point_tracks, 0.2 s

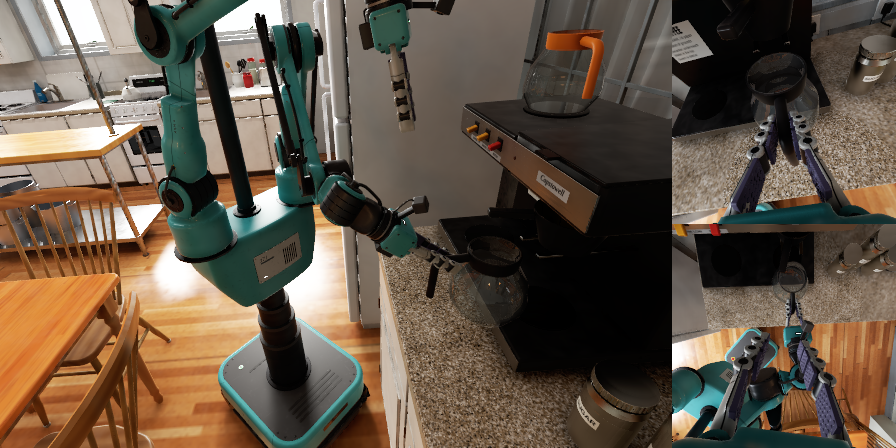R 121 -185 587, 27 84 47, -22 53 -82, 44. L 228 76 694, 84 44 31, 3 53 -85, 16. Camera 643, -7 -85 -52
0: (392.6, 37.3, 0.531)
1: (406.9, 109.6, 0.613)
2: (404.9, 119.5, 0.561)
10: (401.4, 235.2, 0.657)
11: (451.0, 266.4, 0.678)
12: (445.4, 255.1, 0.709)

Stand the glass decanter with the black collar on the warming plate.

0: (392.6, 37.2, 0.531)
1: (406.8, 109.6, 0.613)
2: (404.9, 119.4, 0.561)
10: (423.5, 233.8, 0.658)
11: (470.8, 262.7, 0.686)
12: (467.1, 256.5, 0.703)
